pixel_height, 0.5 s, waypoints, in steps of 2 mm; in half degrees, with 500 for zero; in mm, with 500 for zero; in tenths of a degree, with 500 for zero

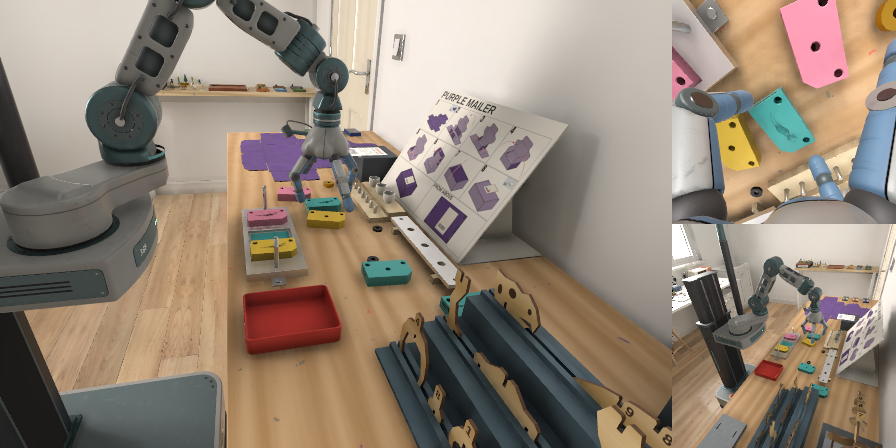R -11 341 821, 0 100 0, 90 0 44, 96, tips 0 -58 157, 124 0 138, 0 58 158, -125 0 138. Base. Camera 1186, 2 46 89, 100 -5 0

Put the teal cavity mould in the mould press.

R323198413500500500499i500500500m500501500r500500500 B500500500
